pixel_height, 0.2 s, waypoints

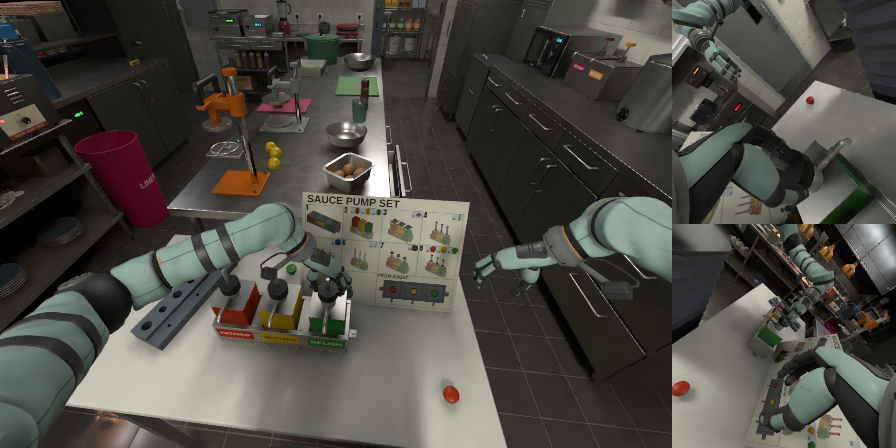R 300 430 301, 0 100 0, -94 0 35, 44, tips 12 11 105, 18 67 106, 3 67 106. L -19 516 356, 0 100 1, -99 0 11, 40, tips 13 -13 104, 19 -65 105, 6 -65 105. Base. Head 6 41. Camera 717, 0 67 74, 100 0 0

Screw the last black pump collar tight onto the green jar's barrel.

R497286287500500500501t500500500i500500500m500500500 L327290195500500500485t500490499i499505499m500505499 E500500
